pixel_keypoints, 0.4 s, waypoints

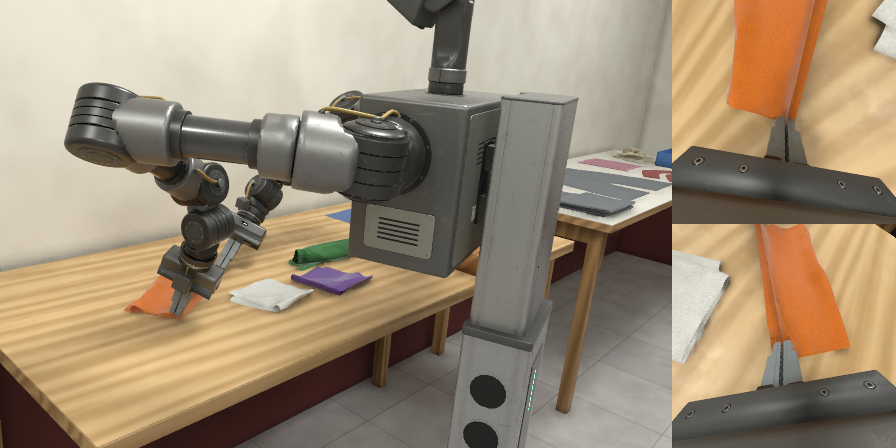R -271 95 1474, -44 83 -34, -89 -46 1, 2. L -312 165 1216, -39 77 50, 89 46 -1, 2. Base. Camera 1346, 7 -96 -28

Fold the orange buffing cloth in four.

R414498500393564500383555500 L363559500347628500340621500 B500500500
